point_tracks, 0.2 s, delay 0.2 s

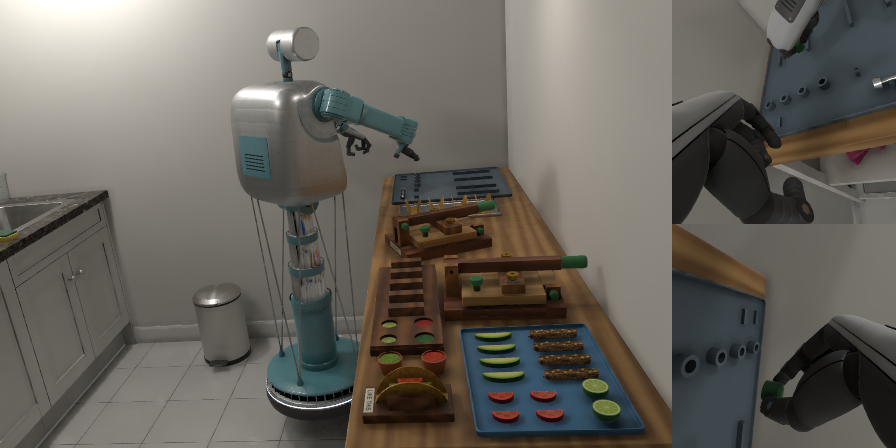R 351 -294 2669, 72 50 48, -41 -24 88, 6, tips 15 32 124, 16 61 125, 6 45 63. L 102 -303 2676, 10 94 31, -92 21 -34, 22, tips 17 -22 107, 16 -74 107, 6 -44 74. Base. Camera 734, -11 -94 -31
0: (396.0, 141.3, 2.612)
1: (415.8, 157.1, 2.658)
2: (412.7, 156.2, 2.680)
3: (0.015, 0.032, 0.124)
4: (0.016, 0.061, 0.125)
5: (0.006, 0.045, 0.063)
10: (355.3, 128.2, 2.639)
11: (353.5, 155.8, 2.669)
12: (362.1, 154.1, 2.683)
13: (0.017, -0.022, 0.107)
14: (0.016, -0.074, 0.107)
15: (0.006, -0.044, 0.074)
base: (0.000, 0.000, 0.000)

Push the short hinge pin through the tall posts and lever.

0: (403.7, 130.0, 2.585)
1: (421.9, 145.8, 2.643)
2: (419.0, 145.3, 2.660)
3: (0.016, 0.043, 0.121)
4: (0.018, 0.052, 0.122)
10: (373.7, 139.9, 2.597)
11: (371.9, 167.6, 2.632)
12: (380.4, 166.3, 2.637)
13: (0.017, -0.024, 0.106)
14: (0.017, -0.065, 0.108)
15: (0.006, -0.043, 0.075)
